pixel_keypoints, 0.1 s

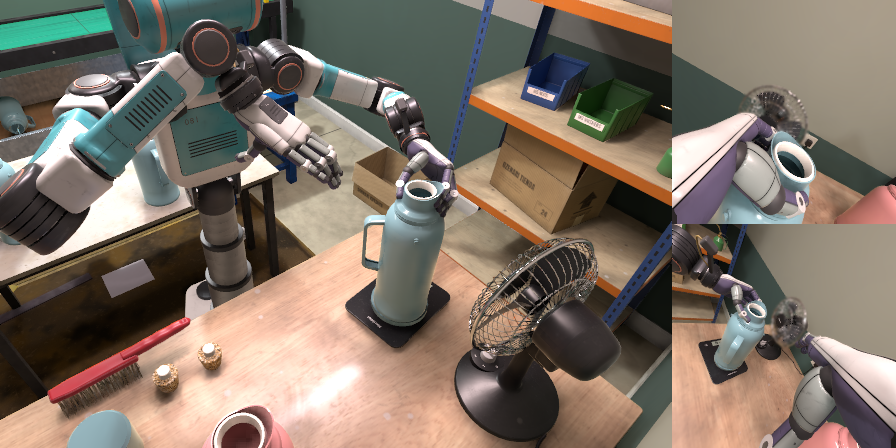R -78 -82 737, -4 74 67, 96 22 -19, 93, tips 15 -36 105, 21 130 99, 4 132 103, -12 133 99, -32 124 76. L 165 -48 857, -40 83 -39, -91 -29 30, 59, tips 15 -6 123, 21 -77 123, 4 -82 123, -13 -89 120, -28 -88 104. Camera 881, 3 -74 -67

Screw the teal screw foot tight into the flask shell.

R448324499420414500485434500t501500500i500500500m500499500r500500501l500500500 L604389500569453497601467502t500468493i499524496m500512498r501506500l500496499
